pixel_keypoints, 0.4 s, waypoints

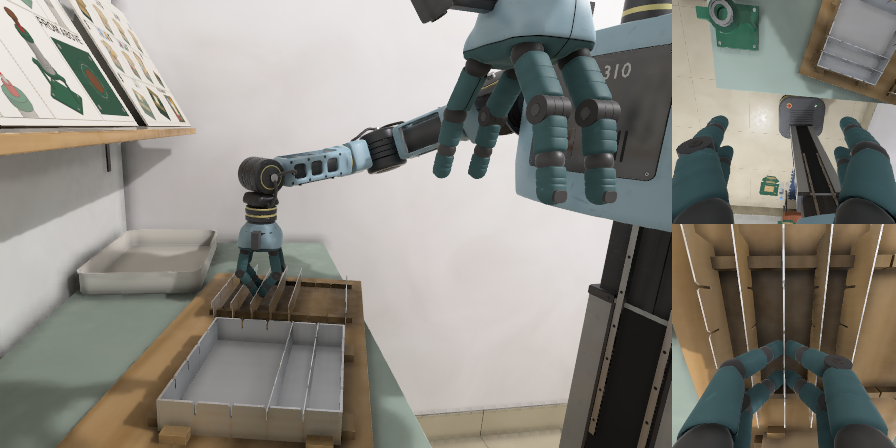R -149 124 808, -5 97 23, 100 5 -2, 0, tips 19 -6 131, 19 6 130, -19 6 131, -19 -6 131. L 131 -40 312, -5 97 22, -25 -23 94, 112, tips 19 66 131, 19 -66 131, -19 -66 131, -19 66 131. Base. Camera 354, 5 -97 -22

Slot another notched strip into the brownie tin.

R425472481t500521487i500470479m500467477r500532477 L693165500623409500738438500 B500500500
